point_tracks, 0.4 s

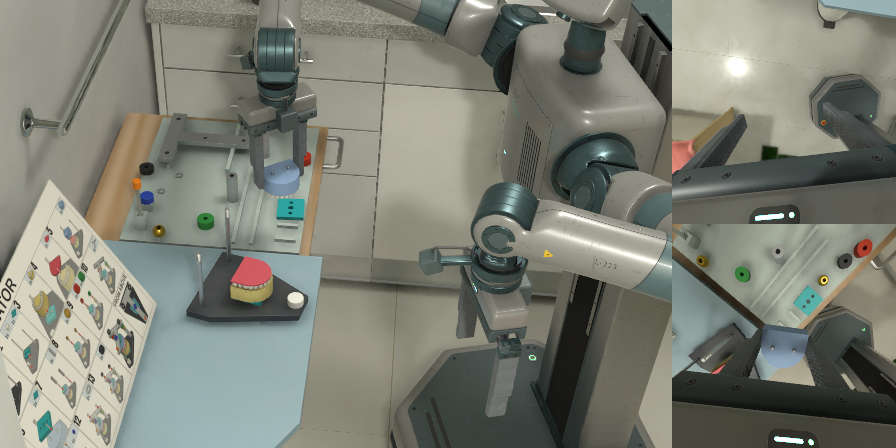R -103 -90 1914, -2 76 65, 87 -30 38, 67. L 193 191 1422, -3 76 65, -19 -64 74, 128. Base. Camera 1319, 3 -76 -65
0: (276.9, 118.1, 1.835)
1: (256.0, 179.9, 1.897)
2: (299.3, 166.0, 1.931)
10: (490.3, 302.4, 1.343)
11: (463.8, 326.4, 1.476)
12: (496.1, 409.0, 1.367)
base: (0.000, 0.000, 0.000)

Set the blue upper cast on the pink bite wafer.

0: (259.7, 161.7, 1.757)
1: (246.7, 228.7, 1.811)
2: (274.5, 205.5, 1.860)
10: (490.5, 302.5, 1.343)
11: (463.8, 326.4, 1.476)
12: (496.2, 409.1, 1.367)
base: (0.000, 0.000, 0.001)
